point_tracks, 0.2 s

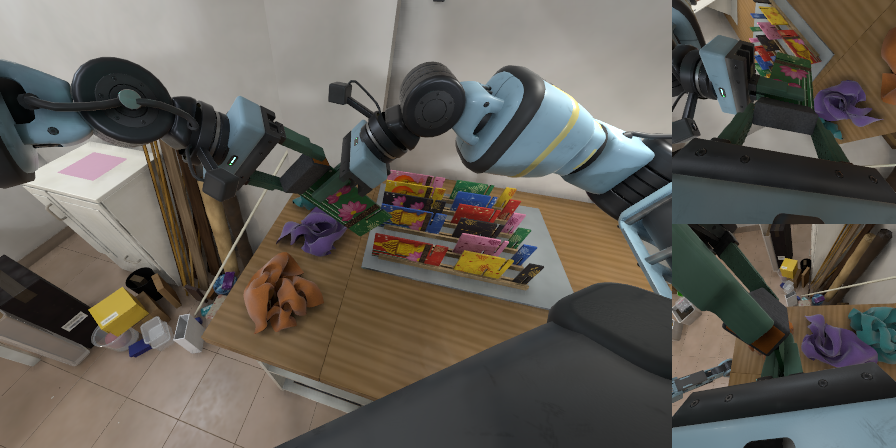R -25 -55 426, -67 47 57, 7 -73 68, 4. L -57 -84 386, 69 13 71, -67 47 57, 74. Base. Camera 508, 0 -68 -73
0: (373.8, 145.2, 0.358)
1: (319.6, 195.5, 0.418)
2: (321.0, 186.6, 0.434)
10: (218.8, 140.7, 0.300)
11: (281.6, 185.7, 0.412)
12: (317.5, 149.3, 0.359)
base: (0.000, 0.000, 0.000)

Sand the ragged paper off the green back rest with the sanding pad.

0: (372.4, 145.9, 0.358)
1: (318.6, 195.7, 0.419)
2: (319.9, 188.0, 0.433)
10: (223.1, 136.1, 0.297)
11: (287.1, 180.8, 0.406)
12: (320.0, 147.4, 0.358)
